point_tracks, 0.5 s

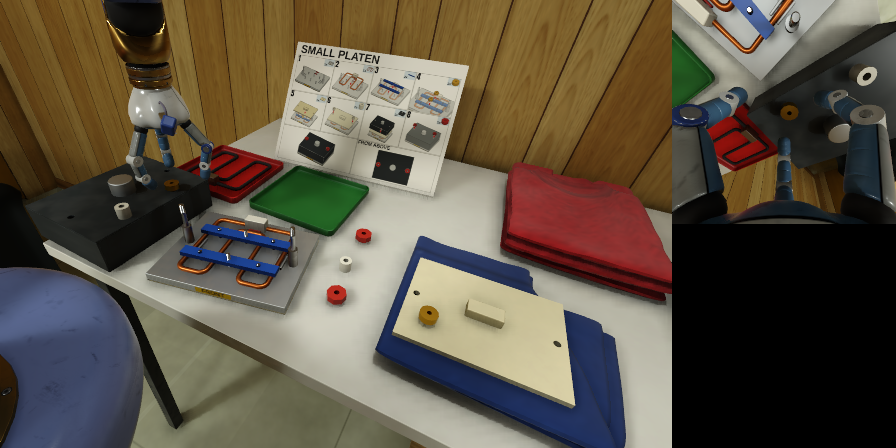R -292 -96 611, -7 80 60, -100 -4 -6, 80, tips 0 -54 147, 40 23 147, -38 22 147. Camera 416, 7 -80 -60
0: (156.2, 102.1, 0.540)
1: (201.1, 170.9, 0.614)
2: (144.0, 168.4, 0.608)
3: (0.000, -0.054, 0.147)
4: (0.040, 0.023, 0.147)
5: (-0.038, 0.022, 0.147)

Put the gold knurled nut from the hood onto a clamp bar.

0: (153.2, 102.0, 0.548)
1: (189.0, 167.6, 0.627)
2: (150.9, 169.1, 0.614)
3: (0.000, -0.034, 0.147)
4: (0.026, 0.015, 0.147)
5: (-0.025, 0.014, 0.147)
